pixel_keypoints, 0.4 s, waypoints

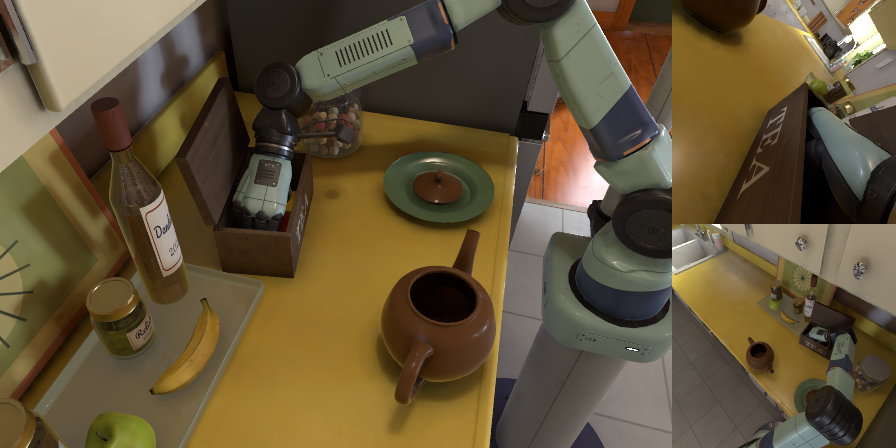R -104 32 848, -13 80 58, -11 57 -81, 4, tips 18 34 105, 18 62 108, 6 44 74, -10 40 67, -21 39 60. Camera 1527, -1 -72 -69

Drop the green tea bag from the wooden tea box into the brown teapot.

R438436503435526501433537505t500504502i500495500m500500500r500500500l500500500
